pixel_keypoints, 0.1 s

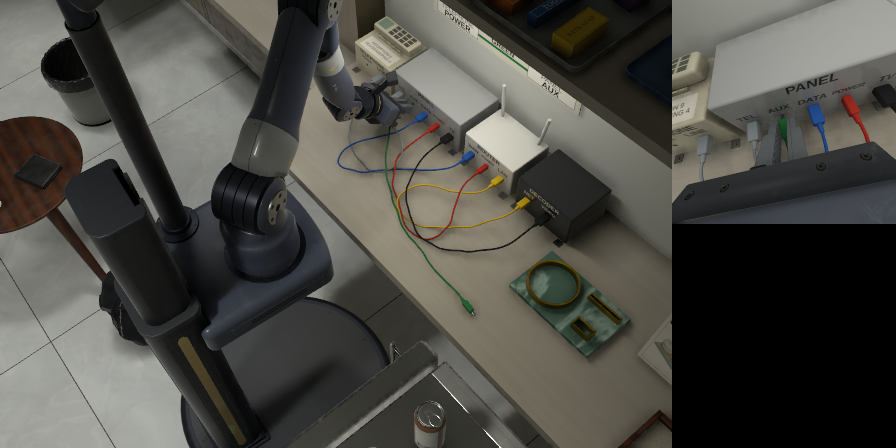R 162 -278 1814, 66 -7 75, 61 63 -48, 11. Camera 1418, -9 -55 -83

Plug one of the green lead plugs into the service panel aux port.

R538317501567317500572324502
